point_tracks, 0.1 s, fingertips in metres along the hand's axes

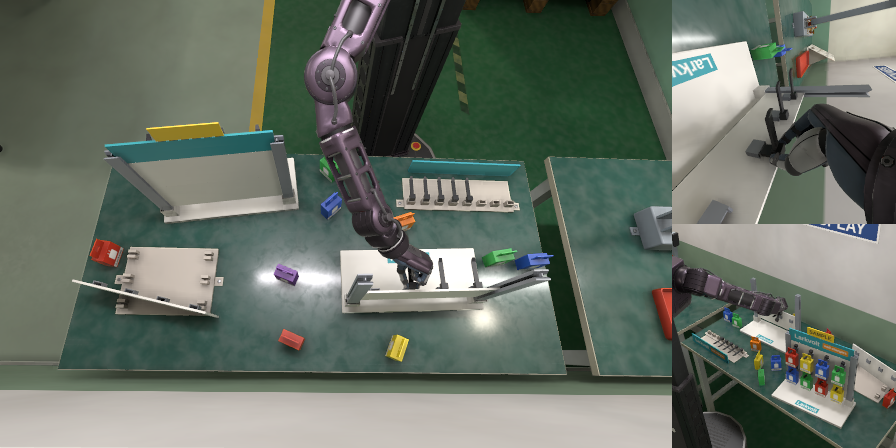R 170 134 759, 2 87 49, 100 -4 3, 4, tips 13 27 104, 13 49 106, 6 38 53, -9 35 47, -18 35 43. Base. Camera 920, 4 -34 -94
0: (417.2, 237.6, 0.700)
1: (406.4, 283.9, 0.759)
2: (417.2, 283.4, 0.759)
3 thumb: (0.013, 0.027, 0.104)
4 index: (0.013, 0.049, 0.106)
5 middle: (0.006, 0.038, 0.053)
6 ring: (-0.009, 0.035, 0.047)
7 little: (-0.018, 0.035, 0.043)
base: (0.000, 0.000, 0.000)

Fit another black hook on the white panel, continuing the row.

0: (416.6, 238.6, 0.705)
1: (406.9, 284.3, 0.764)
2: (415.8, 283.9, 0.765)
3 thumb: (0.015, 0.050, 0.095)
4 index: (0.018, 0.025, 0.094)
6 ring: (-0.009, 0.036, 0.047)
7 little: (-0.018, 0.034, 0.043)
